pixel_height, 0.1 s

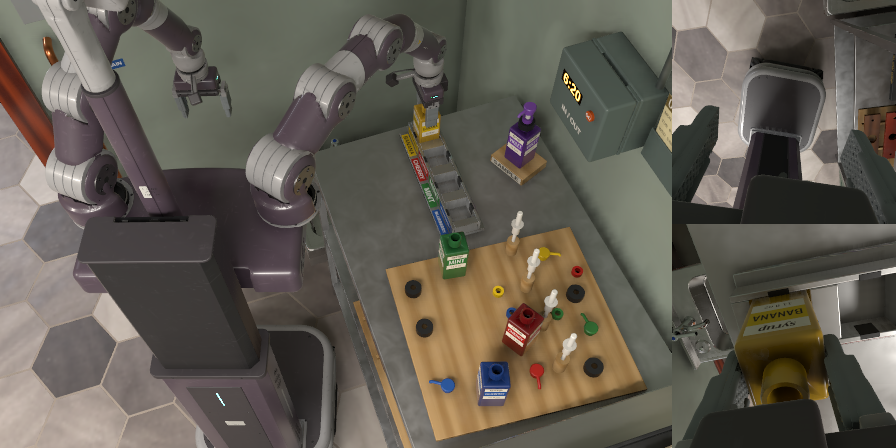R 123 1385 1218, 0 100 0, 25 0 -97, 56. L -408 1267 1158, 0 100 0, 100 0 -3, 94. Base. Camera 1511, -7 84 54, 100 8 0

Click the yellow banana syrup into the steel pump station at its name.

R426113119500500500489 L206109244500500500500 B500500500
